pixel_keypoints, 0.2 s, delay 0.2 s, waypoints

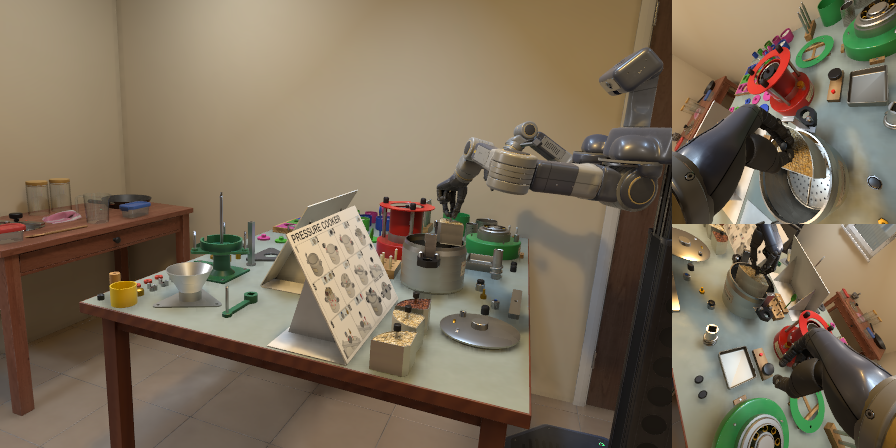R 592 -136 1703, -5 98 21, -95 2 -32, 6, tips 15 32 125, 16 61 125, 6 44 74, -10 40 66, -22 39 59. L 370 -34 1465, -7 97 23, 30 24 -92, 6, tips 14 -35 124, 24 -53 125, 6 -59 125, -10 -43 56, -22 -42 51. Base. Camera 493, 4 -98 -21

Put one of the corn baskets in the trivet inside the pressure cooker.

R661395500661444501654444499t500500500i500501500m500500500r500500500l501500499 L616456511614512512611510506t501487496i499505498m500509496r500500500l501501501 B500500500
